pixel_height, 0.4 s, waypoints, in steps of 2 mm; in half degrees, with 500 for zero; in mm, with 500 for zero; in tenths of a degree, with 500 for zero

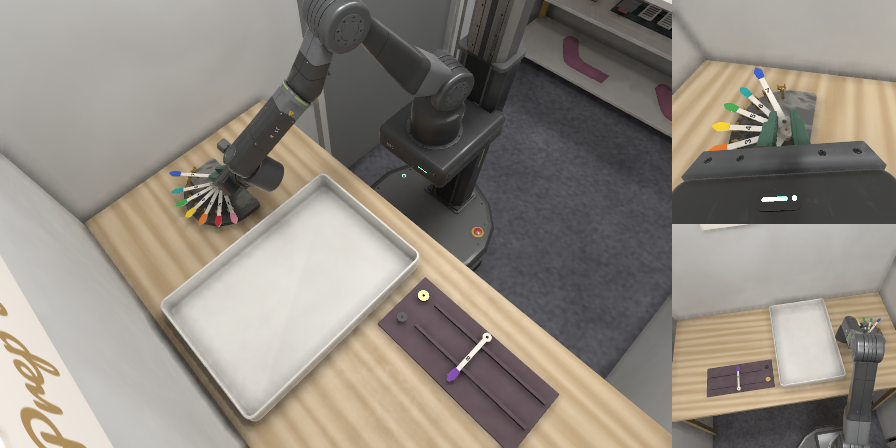R -386 953 699, -73 55 41, 49 0 87, 18. Base. Camera 1864, -6 87 49, 100 7 0

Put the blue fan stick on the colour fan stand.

R217175450500500500483 B499500500
